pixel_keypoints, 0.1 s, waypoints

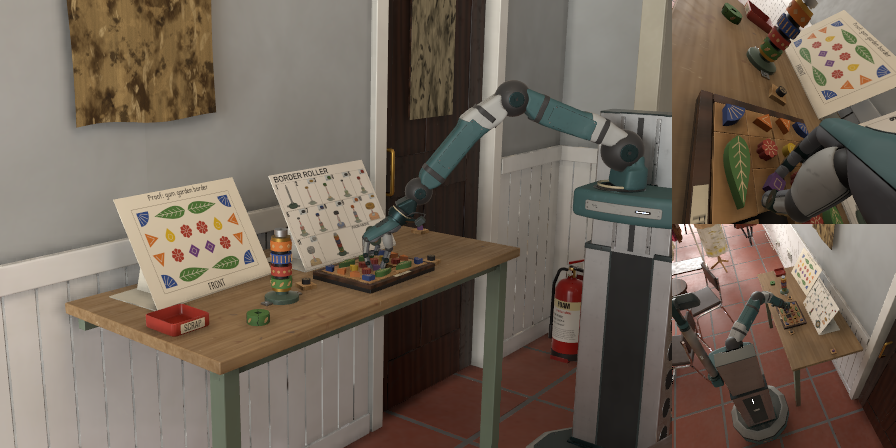R 112 113 2325, -2 96 27, -100 0 -9, 8, tips 15 30 125, 16 63 126, 7 44 69. Base. Camera 674, 0 -97 -23

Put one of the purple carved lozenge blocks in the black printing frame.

R540497500545559500533559500t500497500i500502500m500500502 B500500500
